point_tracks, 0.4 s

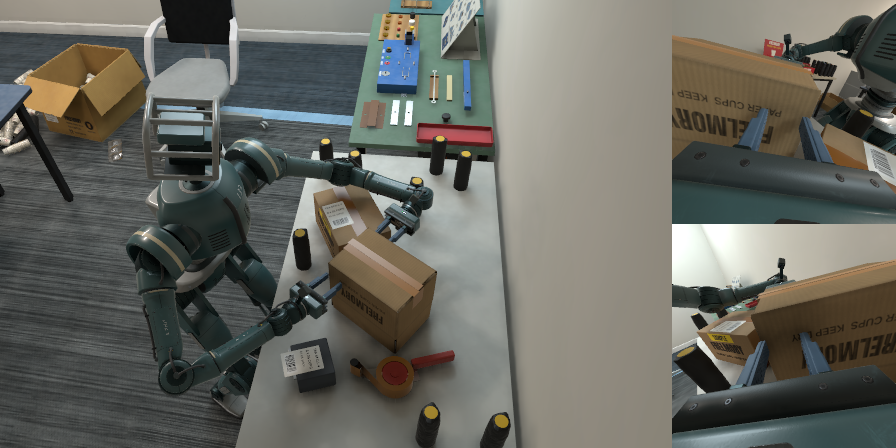R -13 172 1623, 69 -47 55, 73 49 -49, 45. L 148 45 1733, -68 62 -39, -72 -49 49, 45. Base. Camera 1496, -4 -68 -73
0: (301.3, 303.5, 1.557)
1: (322.7, 275.2, 1.639)
2: (338.5, 287.0, 1.607)
10: (405.8, 213.8, 1.779)
11: (374.0, 232.0, 1.749)
12: (389.8, 242.3, 1.717)
base: (0.000, 0.000, 0.000)

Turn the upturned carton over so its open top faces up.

0: (305.2, 300.1, 1.563)
1: (326.3, 272.1, 1.646)
2: (342.1, 283.8, 1.614)
10: (402.8, 216.8, 1.772)
11: (370.7, 235.0, 1.741)
12: (386.4, 245.5, 1.709)
